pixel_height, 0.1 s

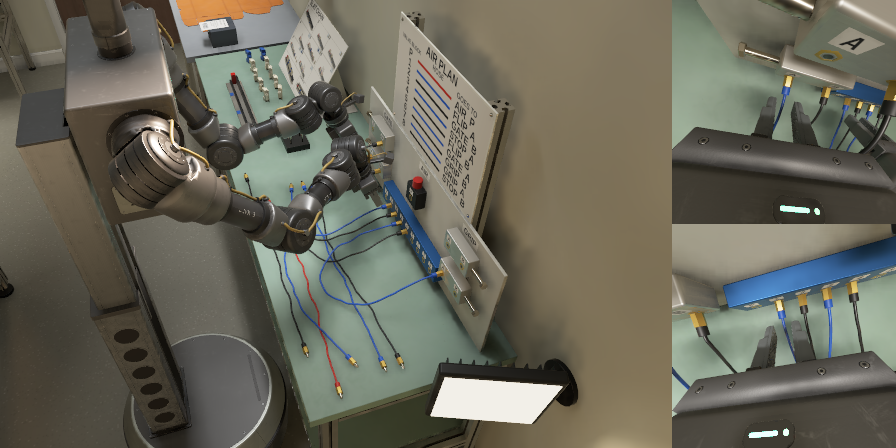R 113 1075 1169, 39 91 12, 31 0 -95, 22. L 59 1028 1330, 43 90 3, 33 -12 -93, 22. Base. Camera 1177, 0 71 70, 100 0 0

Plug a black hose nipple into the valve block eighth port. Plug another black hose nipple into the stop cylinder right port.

R356199125500509500500 L334152148506491503500 B500500500
